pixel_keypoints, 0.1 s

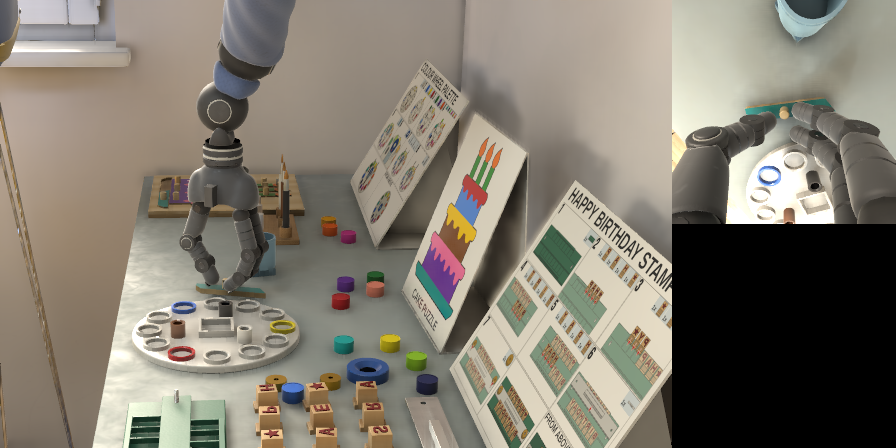R -174 78 1732, -2 95 30, 94 13 -33, 16, tips 0 -20 177, 15 18 178, -15 18 178. Camera 648, 2 -95 -31

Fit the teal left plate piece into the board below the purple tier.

R387465500378574500397578501t500500500i500499500m500500500
